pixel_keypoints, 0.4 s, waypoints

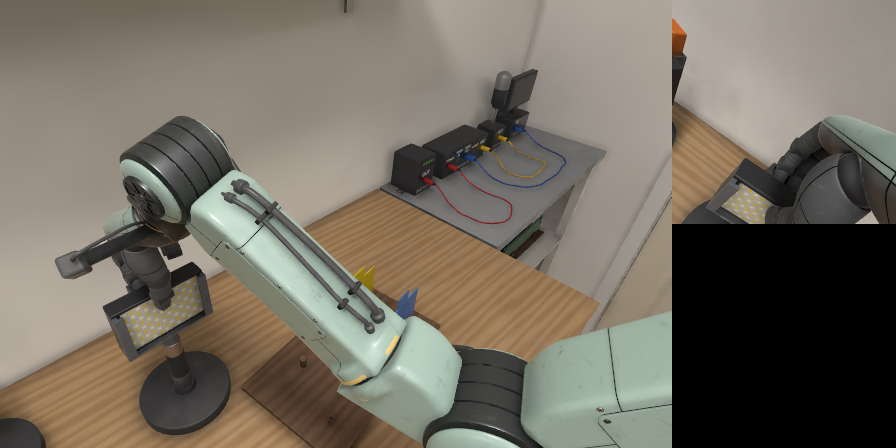R -236 86 553, -3 79 62, -68 -47 56, 23, tips 20 38 148, 31 79 150, 8 80 149, -14 51 67. Base. Camera 641, 3 -81 -59

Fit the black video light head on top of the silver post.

R295488502328614498311582505t500497500i500503500m500503500r500500500 B500500500
